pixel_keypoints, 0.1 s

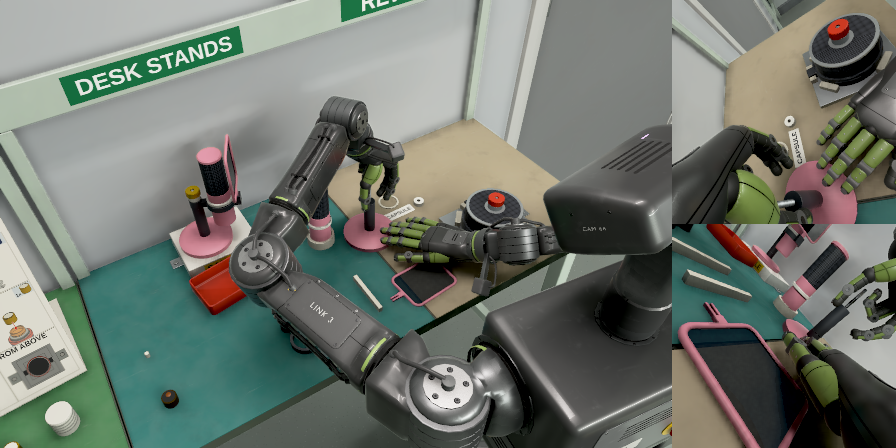R 177 88 1149, -22 51 83, -84 -53 10, 30, tips 56 104 75, 26 143 97, 4 155 101, -17 145 98, -40 122 85. L 76 -53 1118, -10 80 59, -67 38 -63, 46, tips 21 -14 125, 24 -75 126, 6 -75 125, -10 -40 66, -22 -39 59. Base. Camera 1647, -4 -71 -71

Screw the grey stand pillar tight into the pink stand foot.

R604530515596582511580569512t500501500i500485513m505470523r500500500l500500501 L545376503528464507545450499t491493499i500500500m500500501r500501501l500501500 B500500500
